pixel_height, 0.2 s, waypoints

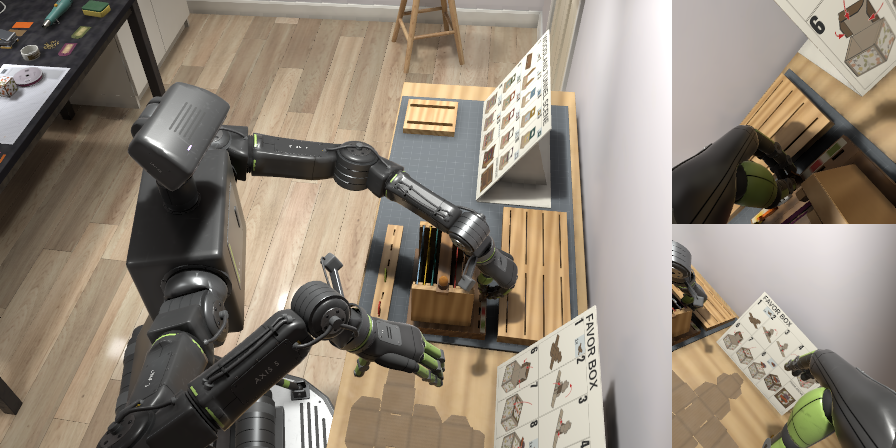R 29 949 553, 0 100 0, 100 0 7, 96, tips 15 -12 123, 21 106 124, 4 106 125, -13 107 122, -28 104 102. L 253 1256 918, -19 95 23, -95 -24 22, 0, tips 15 -40 125, 24 -55 126, 7 -54 126, -10 -41 61, -21 -40 55. Base. Camera 1332, -5 74 67, 100 7 0

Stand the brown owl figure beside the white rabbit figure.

R396366383500500500500t500500500 L486290073t501494499i500502499m499502499r500500500l500500500 B500500500
